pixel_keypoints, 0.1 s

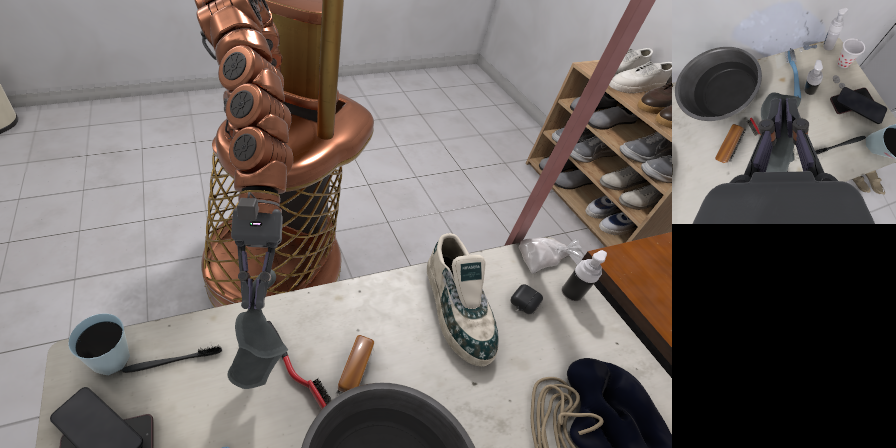R -123 112 675, -3 99 -16, -100 -4 -5, 6. Camera 838, 7 -69 -72

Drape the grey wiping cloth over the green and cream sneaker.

R450477523457593524443593523
